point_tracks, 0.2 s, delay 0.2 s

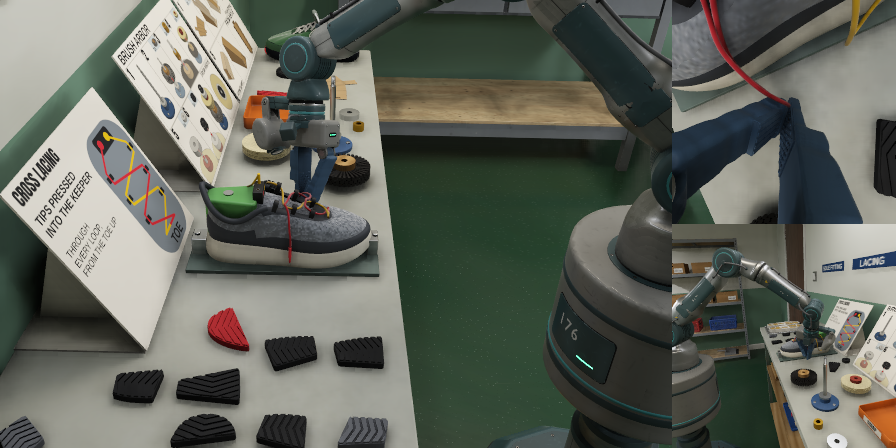R -55 -37 1192, -3 98 20, -77 -15 62, 0. Base. Camera 1502, 2 -84 -54
0: (305.4, 134.1, 1.168)
1: (308.0, 202.8, 1.186)
2: (299.7, 201.3, 1.198)
base: (0.000, 0.000, 0.000)

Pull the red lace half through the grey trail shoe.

0: (305.9, 134.4, 1.168)
1: (311.2, 203.6, 1.182)
2: (297.5, 201.1, 1.202)
